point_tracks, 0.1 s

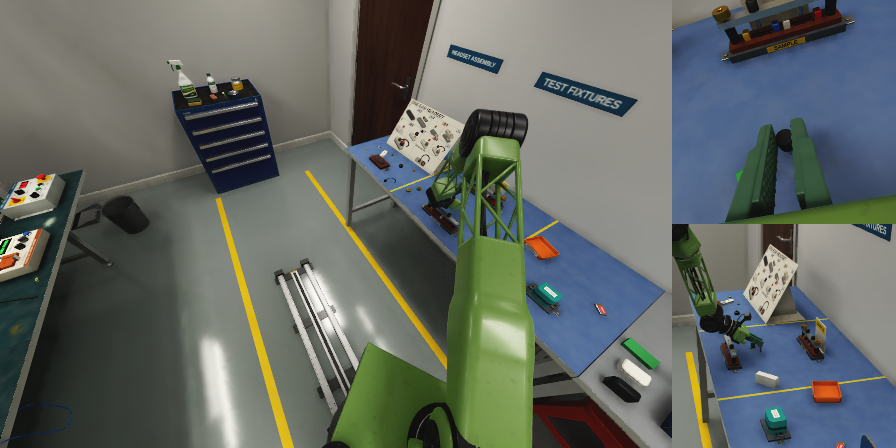R 647 -113 1218, 74 6 67, 46 68 -57, 15. Base. Camera 892, 0 -65 -76
0: (447.8, 198.7, 1.137)
1: (454.6, 199.7, 1.228)
2: (459.7, 203.8, 1.208)
base: (0.000, 0.000, 0.000)

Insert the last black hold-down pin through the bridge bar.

0: (448.3, 196.6, 1.124)
1: (456.2, 198.6, 1.210)
2: (459.1, 201.0, 1.199)
